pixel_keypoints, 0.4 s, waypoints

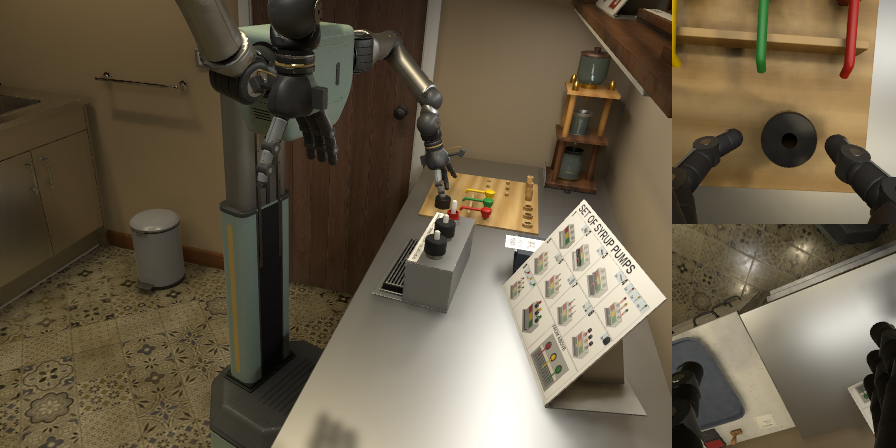R -67 -96 876, -4 89 45, 58 -35 74, 126, tips 0 -75 145, 23 74 147, 0 74 147, -23 74 147. L 367 -115 1834, 29 90 33, -33 41 -85, 65, tips 0 42 145, 23 -102 129, 0 -41 146, -23 -103 129. Base. Camera 1626, 3 -90 -44

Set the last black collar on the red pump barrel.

R458299500 L598402500604458502608446498t500497500i500500500m500504500r500499499 B500500500
